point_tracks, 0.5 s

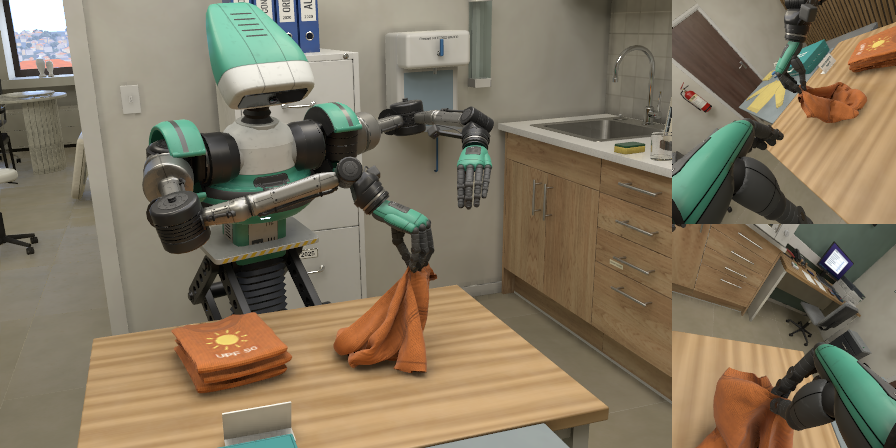R 157 76 1358, 17 96 24, 93 -7 -36, 0, tips 16 35 125, 22 48 125, 9 51 127, -13 47 121, -27 49 110. L 295 -49 1586, -2 100 5, 24 -4 97, 96, tips 15 12 123, 21 -106 124, 4 -106 125, -13 -107 122, -28 -104 102. Base. Camera 641, -4 -96 -28
0: (406.7, 202.7, 1.329)
1: (410.7, 262.1, 1.362)
2: (420.6, 261.6, 1.354)
3: (0.016, 0.035, 0.125)
4: (0.022, 0.048, 0.125)
5: (0.009, 0.051, 0.127)
6: (-0.013, 0.047, 0.121)
7: (-0.027, 0.049, 0.110)
10: (466.1, 148.9, 1.581)
11: (466.0, 201.5, 1.643)
12: (462.9, 201.9, 1.530)
13: (0.015, 0.012, 0.123)
14: (0.021, -0.106, 0.124)
15: (0.004, -0.106, 0.125)
16: (-0.013, -0.107, 0.122)
17: (-0.028, -0.104, 0.102)
base: (0.000, 0.000, 0.000)

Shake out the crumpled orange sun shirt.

0: (406.2, 201.2, 1.328)
1: (410.7, 260.7, 1.360)
2: (420.6, 260.1, 1.353)
3: (0.020, 0.071, 0.107)
4: (0.019, 0.030, 0.116)
5: (0.005, 0.039, 0.120)
6: (-0.012, 0.048, 0.121)
10: (466.1, 149.0, 1.581)
11: (466.0, 201.5, 1.642)
12: (462.9, 202.0, 1.530)
